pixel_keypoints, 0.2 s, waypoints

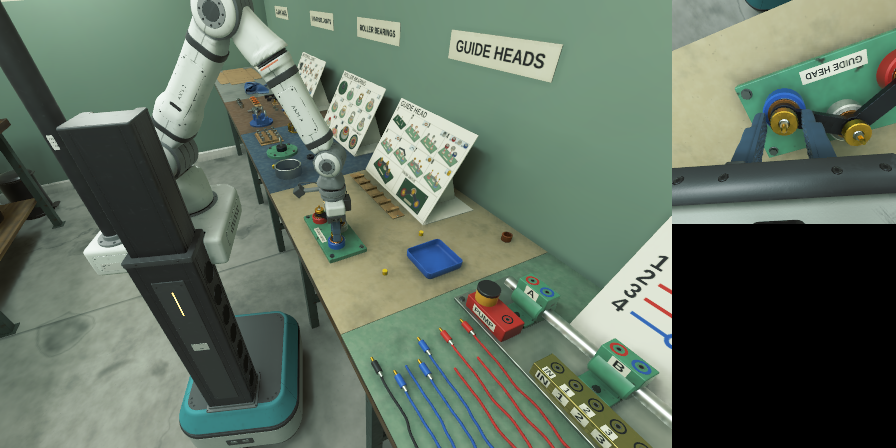R -1 24 935, 6 80 59, -14 -58 80, 36. Base. Camera 637, -6 -80 -59

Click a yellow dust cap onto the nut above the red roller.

R495447487500513484496493492
